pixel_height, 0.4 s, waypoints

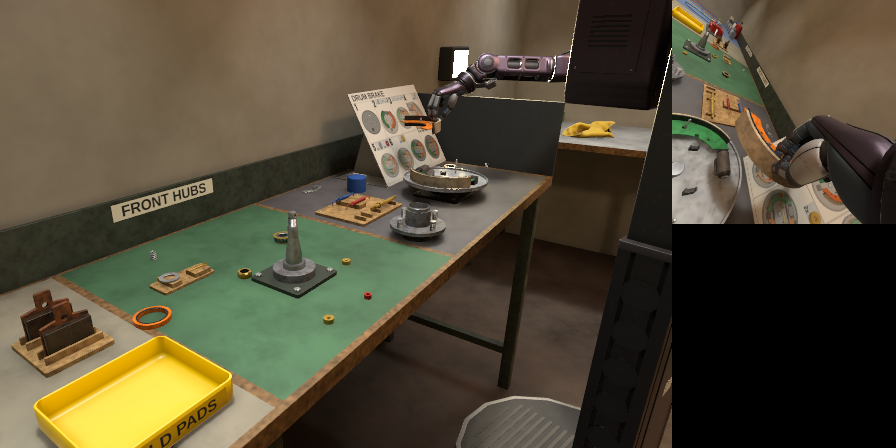R 296 211 1400, -28 96 -5, -94 -29 -19, 0, tips 13 34 103, 20 46 105, 5 46 105, -9 36 47, -18 35 43. Base. Camera 412, 0 36 93, 100 0 0

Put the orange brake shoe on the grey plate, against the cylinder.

R436117202500500500501t507536476i494476486m498478485r500499500l500500500 B502488475
